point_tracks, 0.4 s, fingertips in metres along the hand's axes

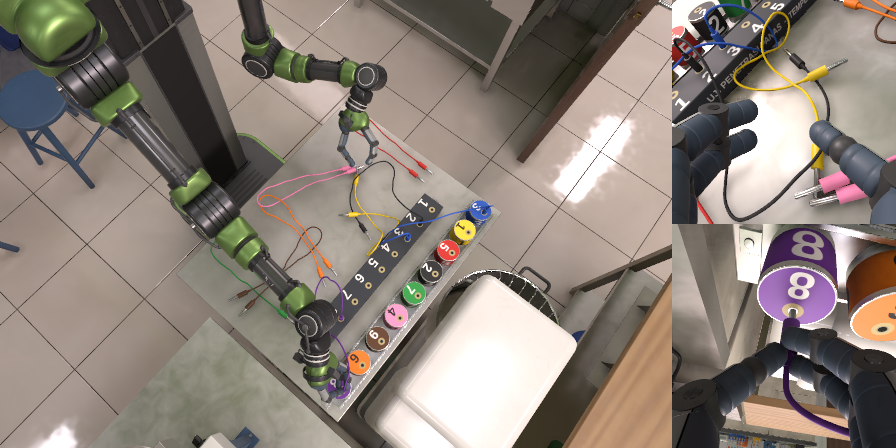R 10 406 1184, 39 63 68, 44 -77 46, 0, tips 0 -6 145, 12 7 146, -12 9 147. L 71 -187 1404, 17 96 22, -92 8 37, 36, tips 0 27 145, 12 -26 146, -12 -26 147. Base. Camera 1369, 1 -33 -94
0: (319.3, 367.1, 1.103)
1: (337.3, 391.4, 1.179)
2: (340.8, 383.9, 1.189)
3 thumb: (0.000, -0.006, 0.145)
4 index: (0.012, 0.007, 0.146)
5 middle: (-0.012, 0.009, 0.147)
10: (352.4, 118.0, 1.377)
11: (350.3, 160.5, 1.414)
12: (368.2, 158.0, 1.394)
13 thumb: (0.000, 0.027, 0.145)
14 index: (0.012, -0.026, 0.146)
15 middle: (-0.012, -0.026, 0.147)
base: (0.000, 0.000, 0.000)

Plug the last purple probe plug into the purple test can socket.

0: (319.3, 366.8, 1.125)
1: (336.9, 390.6, 1.202)
2: (340.4, 383.2, 1.211)
3 thumb: (0.000, 0.004, 0.140)
4 index: (0.012, -0.001, 0.143)
5 middle: (-0.012, 0.000, 0.143)
10: (352.4, 117.9, 1.377)
11: (350.3, 160.4, 1.415)
12: (368.3, 157.9, 1.394)
13 thumb: (0.000, 0.027, 0.146)
14 index: (0.012, -0.025, 0.146)
